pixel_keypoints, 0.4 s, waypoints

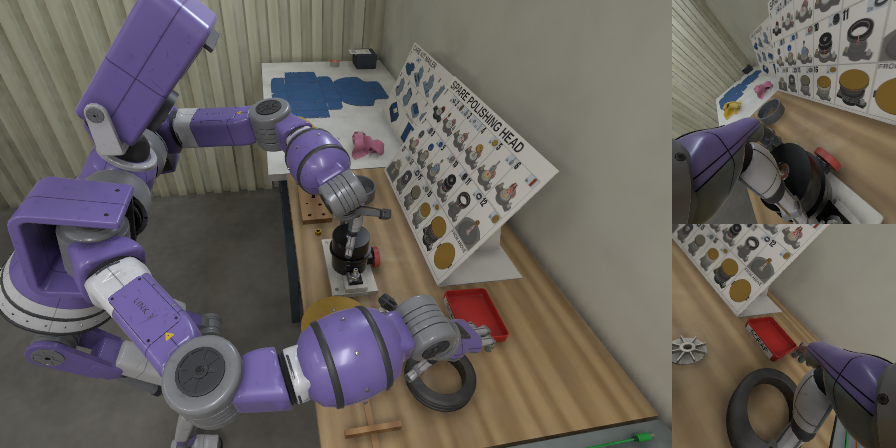R 199 252 706, -3 76 64, 87 -30 40, 96, tips 15 -34 108, 21 128 109, 4 129 110, -13 129 106. L 37 31 893, -3 77 64, -15 63 -76, 89, tips 14 6 125, 21 -97 125, 5 -98 126, -13 -96 122. Base. Camera 703, 3 -76 -65

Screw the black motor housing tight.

R621643499583722501627682498t500501500i500500500m500500500r500500500 L518457499512537510516501490t501451499i499530500m500516499r500502500 B500500500
